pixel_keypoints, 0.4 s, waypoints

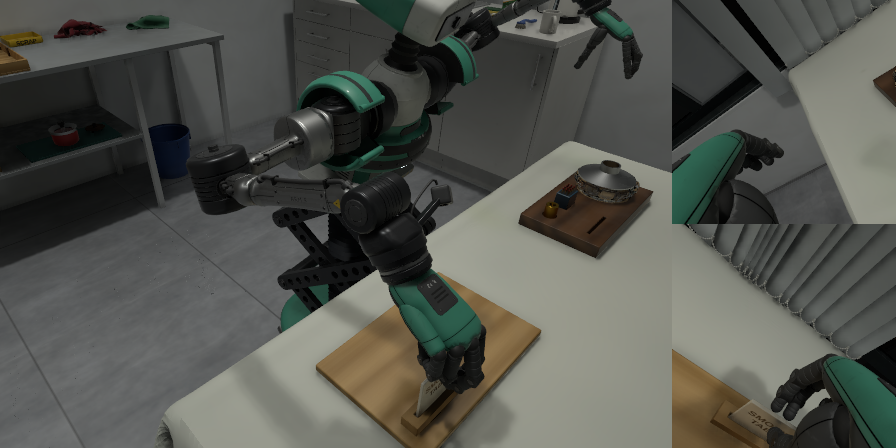R 128 173 577, 1 82 57, 70 40 -60, 13, tips 15 35 123, 23 63 125, 6 63 124, -10 40 65, -21 39 59. L 660 -383 1183, -1 82 57, -79 -36 50, 96, tips 15 12 123, 21 -106 124, 4 -106 125, -13 -107 122, -28 -104 102. Base. Camera 1448, 1 -82 -57

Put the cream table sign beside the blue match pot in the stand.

R618605504596705499613724508t501507498i499496500m500496499r500501498l500500498 B500500500
